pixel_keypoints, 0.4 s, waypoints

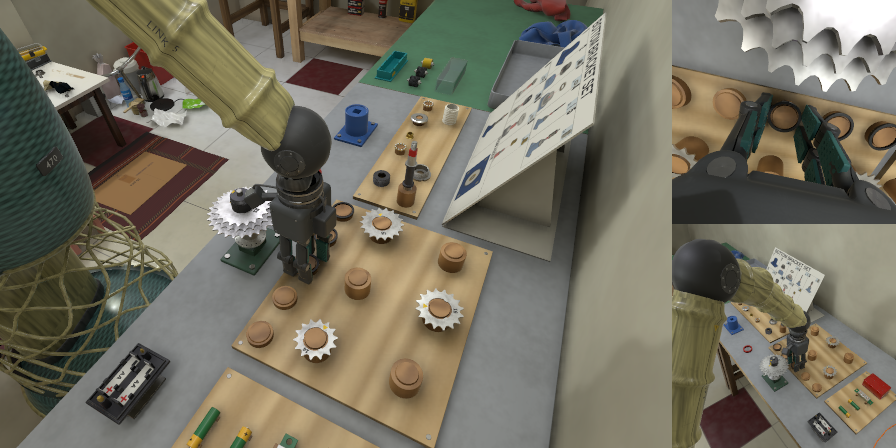R -48 57 660, 0 68 73, 51 -63 58, 41. Camera 546, -1 -68 -73

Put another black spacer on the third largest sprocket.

R464463485460558492477528481
